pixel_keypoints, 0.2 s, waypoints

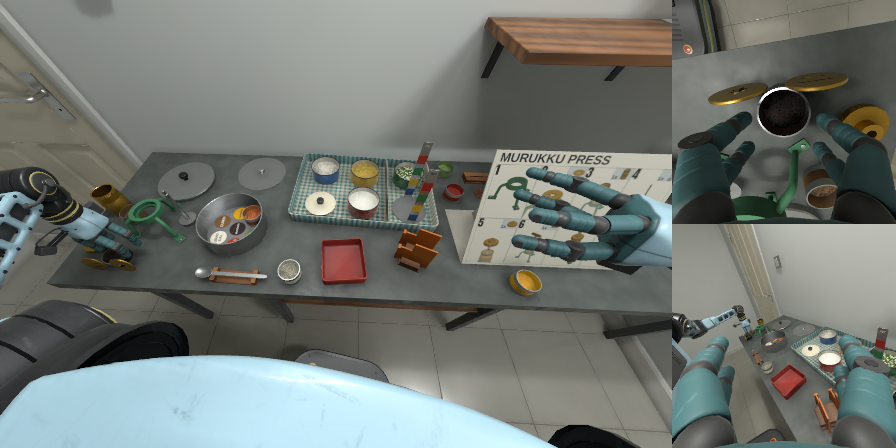R 258 -26 294, -84 -35 42, 55 -50 67, 112, tips 19 -66 131, 19 66 131, -19 66 131, -19 -66 131. L -586 56 600, 0 57 82, -98 -17 12, 66, tips 18 41 131, 19 -41 131, -19 -41 131, -19 41 131. Base. Head 12 55. Camera 1374, 0 -57 -82

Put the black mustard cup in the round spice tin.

R826521500696509500692440500 L243493512269527511300536510t500500500i500500500m500500500r500500500
